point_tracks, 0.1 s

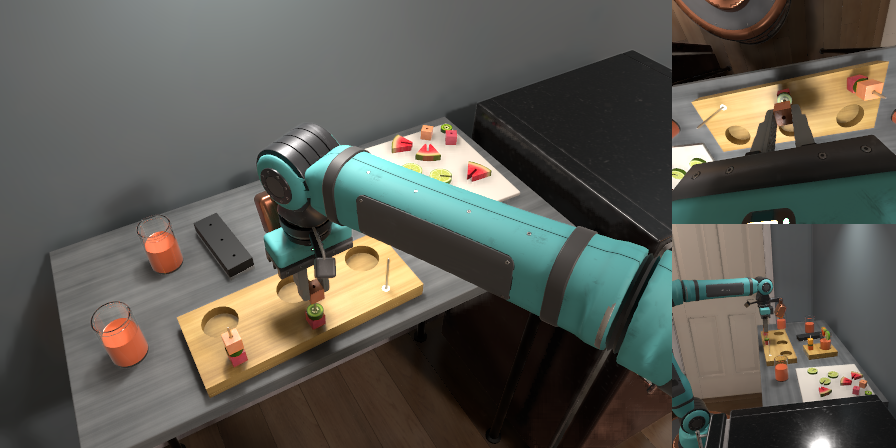R -33 92 801, 4 71 70, -86 38 -34, 22. Base. Camera 1625, -5 -71 -70
0: (306.7, 227.8, 0.717)
1: (324.9, 279.7, 0.808)
2: (299.9, 291.5, 0.794)
base: (0.000, 0.000, 0.000)

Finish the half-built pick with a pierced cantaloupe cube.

0: (306.6, 235.1, 0.729)
1: (323.5, 285.9, 0.819)
2: (301.1, 296.6, 0.806)
